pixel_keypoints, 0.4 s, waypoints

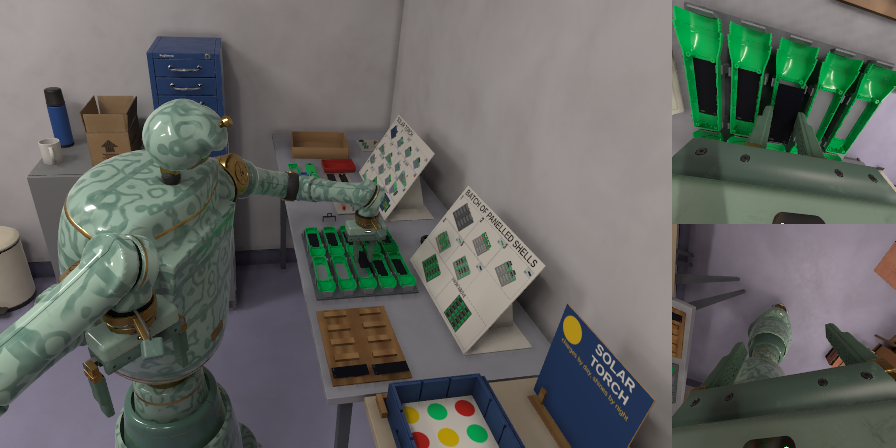R -278 230 719, -4 86 51, -64 37 -67, 110. L 80 100 1463, -6 86 51, -98 5 -20, 31. Base. Camera 895, 6 -86 -51

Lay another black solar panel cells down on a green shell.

R297640500 L528499503518551504532550502 B500500500
